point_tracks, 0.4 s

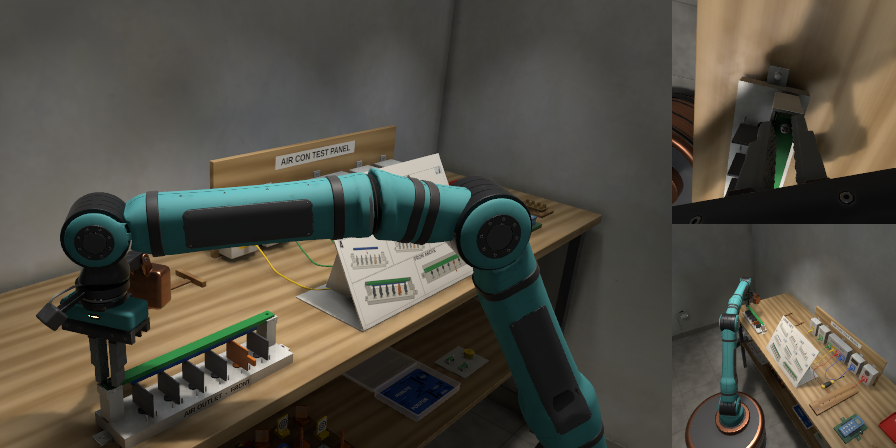R -325 216 926, -6 93 36, -96 -15 24, 16. Base. Camera 649, 6 -93 -36
0: (103.0, 298.8, 0.883)
1: (119.9, 375.6, 0.922)
2: (98.4, 370.5, 0.930)
base: (0.000, 0.000, 0.000)

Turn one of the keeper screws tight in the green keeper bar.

0: (103.8, 299.1, 0.882)
1: (121.5, 369.0, 0.937)
2: (97.2, 377.2, 0.915)
